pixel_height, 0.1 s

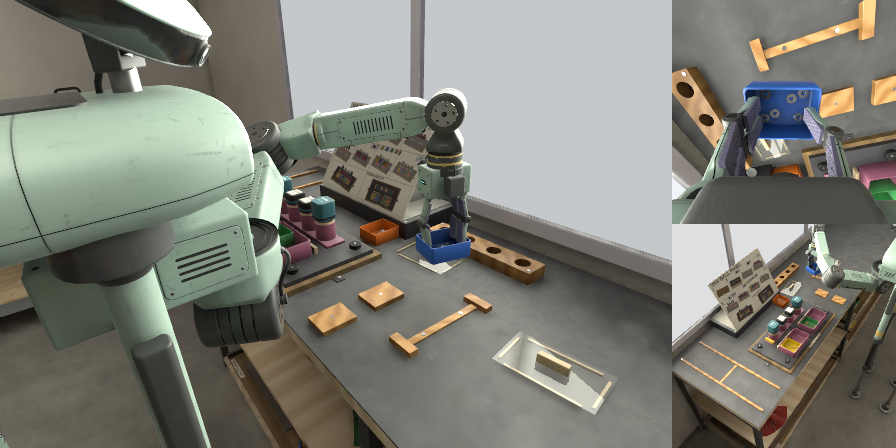R 186 373 721, 1 100 0, -96 1 -29, 59. Base. Camera 514, -3 42 91, 100 7 0

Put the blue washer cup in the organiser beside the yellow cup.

R409231145500496501501 B500500500
